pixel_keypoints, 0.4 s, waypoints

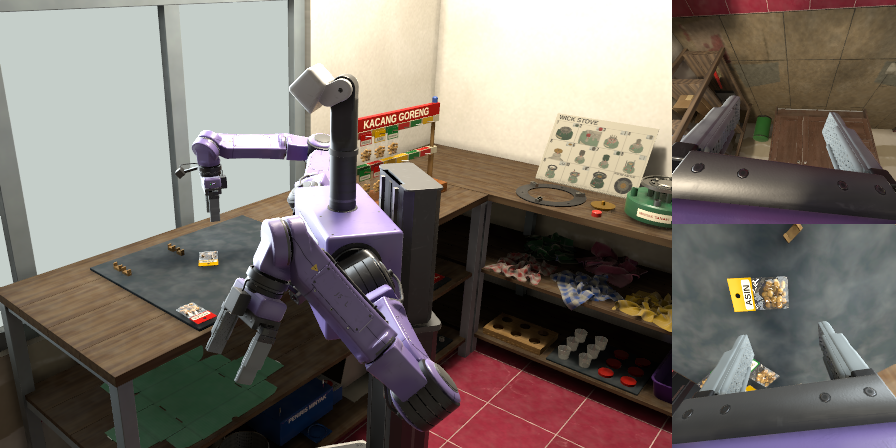R -374 -34 1983, 0 93 37, -31 -35 88, 74. L -169 217 1037, -42 90 6, 57 31 -76, 94. Base. Camera 1621, 1 -93 -37

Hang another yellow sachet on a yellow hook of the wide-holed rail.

R371440494384501504366487493 L425600500 B500500500
